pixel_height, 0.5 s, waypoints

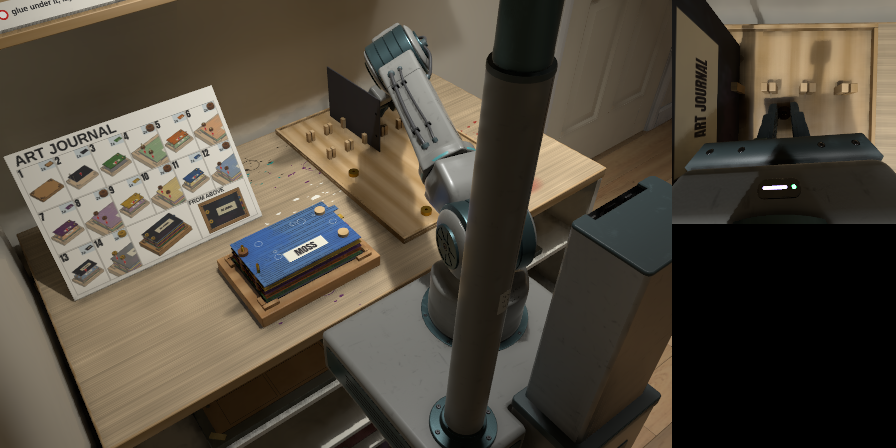R 61 828 1373, -32 87 38, 77 0 64, 18. Base. Camera 863, -4 66 75, 100 5 0

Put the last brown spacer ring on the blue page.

R371069204500474503482 B500500500
